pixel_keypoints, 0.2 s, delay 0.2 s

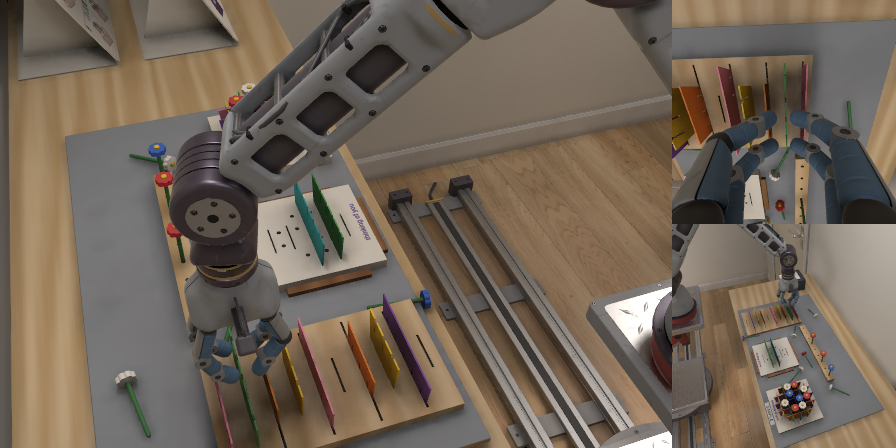R -106 147 812, 0 71 70, -95 21 -22, 14, tips 18 -15 146, 18 15 147, -18 15 147, -18 -15 147. Base. Camera 777, 0 -72 -70

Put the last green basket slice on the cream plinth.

R394604506421701506388713504t500500500i500499500m500499499r500500500 B500500500
